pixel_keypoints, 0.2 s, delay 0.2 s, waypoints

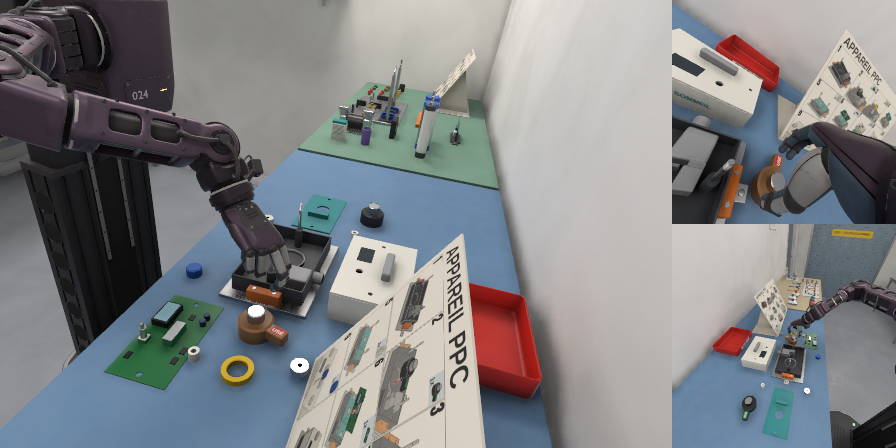R -113 77 644, -11 85 51, 78 39 -49, 51, tips 12 7 105, 20 71 105, 5 71 105, -8 34 56, -18 33 50. Base. Camera 1358, 11 -86 -50

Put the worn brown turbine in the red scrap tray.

R420505467406590471434623468t500500499i500500500m500500500r500500500l501500500 B500500500
